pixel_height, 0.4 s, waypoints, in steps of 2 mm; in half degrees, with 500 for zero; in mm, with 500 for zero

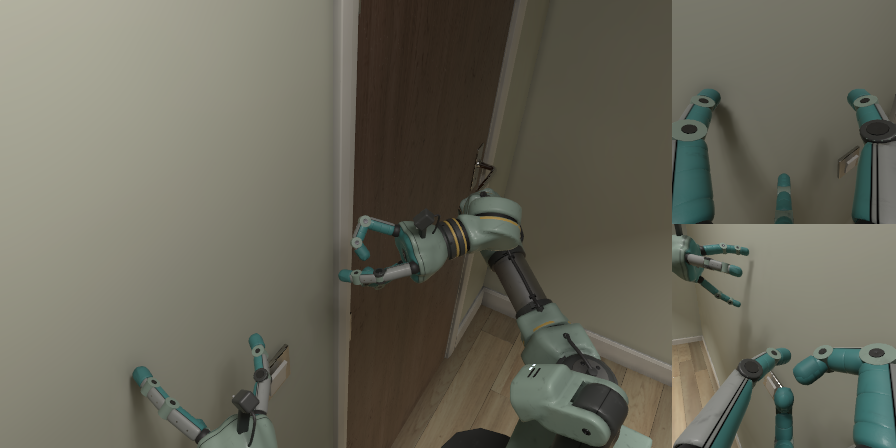R 20 696 648, -94 15 -30, -26 25 93, 10, tips 0 0 147, 17 9 109, -16 9 108. L -163 677 446, -51 7 86, 81 -30 51, 142, tips 0 82 147, 71 -41 147, -71 -41 147. Camera 2131, 0 68 74, 100 0 0

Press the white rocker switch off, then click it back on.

R330327670555493482499t500501500i500500501m500500500 L200383727
